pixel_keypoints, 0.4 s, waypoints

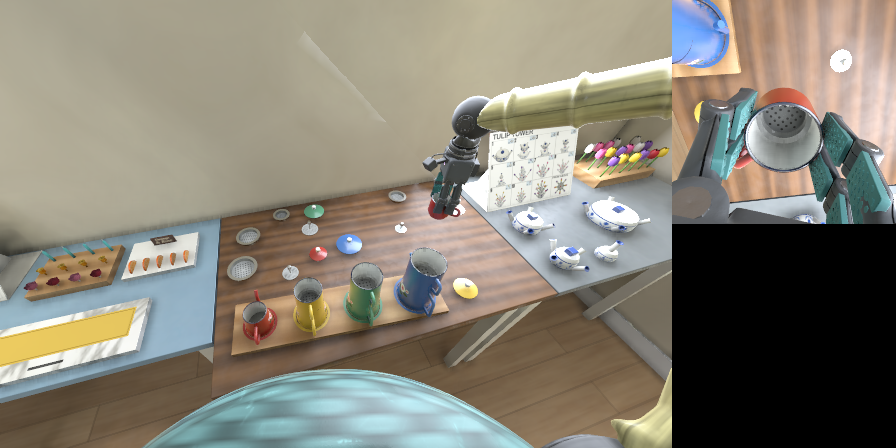R 299 -66 708, 1 70 72, 15 -71 69, 58. Base. Camera 1490, 0 -70 -71

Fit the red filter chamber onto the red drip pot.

R570431423560501434563476428 B500500500
